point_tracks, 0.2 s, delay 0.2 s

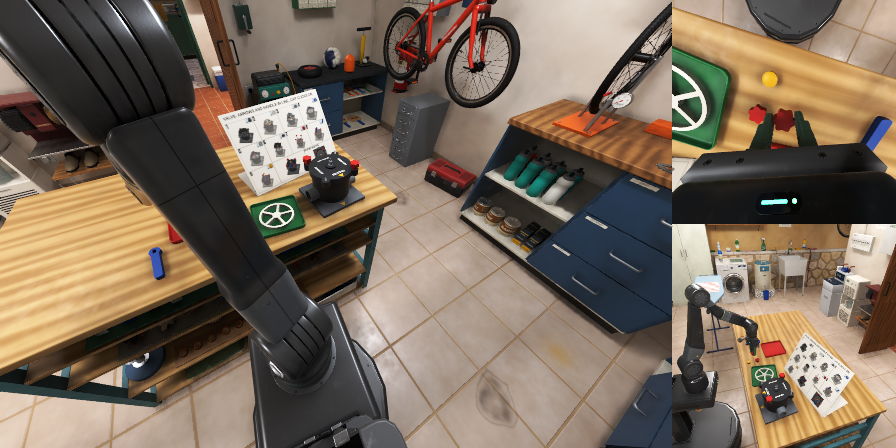R -357 31 682, 0 67 75, -63 58 -51, 30. Base. Camera 586, 0 -67 -74
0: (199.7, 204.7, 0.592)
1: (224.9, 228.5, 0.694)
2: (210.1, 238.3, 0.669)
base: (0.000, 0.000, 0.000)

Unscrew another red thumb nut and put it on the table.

0: (197.7, 217.6, 0.609)
1: (218.2, 242.3, 0.703)
2: (211.9, 246.0, 0.693)
